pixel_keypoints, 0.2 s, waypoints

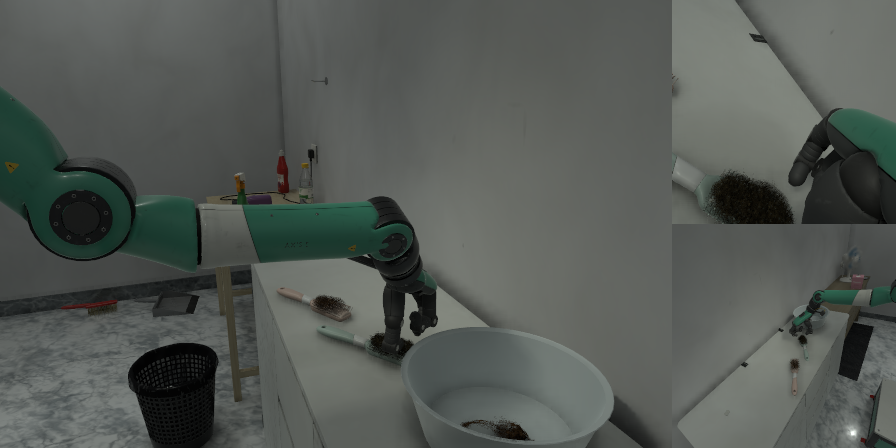R 126 204 861, 1 97 25, 61 -20 77, 30, tips 24 24 134, 25 93 136, 9 54 92. Camera 477, -3 -96 -28

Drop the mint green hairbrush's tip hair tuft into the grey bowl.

R576582511565688506577675503t500500500i500500500m500499500
